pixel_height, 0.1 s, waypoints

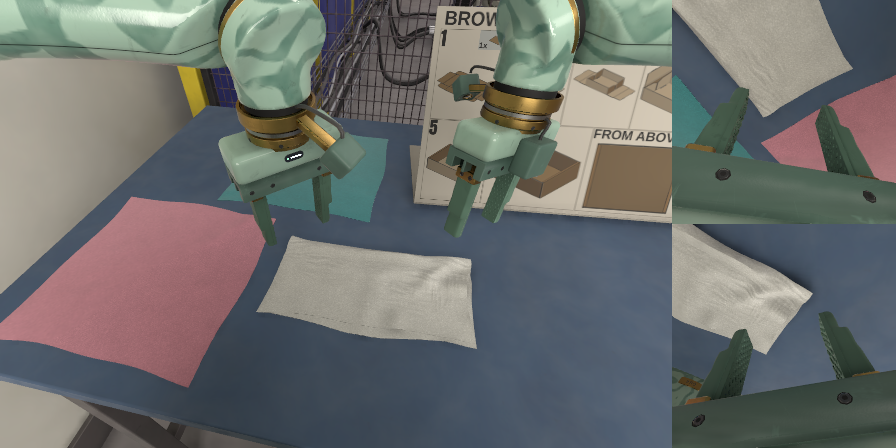R 170 278 297, -7 99 -14, 85 14 50, 59. L -48 274 286, 3 100 3, -86 4 -51, 60. Base. Head 12 44. Camera 376, 0 70 72, 100 0 0

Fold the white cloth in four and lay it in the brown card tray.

R467218099498528495500 L298233102508528499500 B500500500 E498500
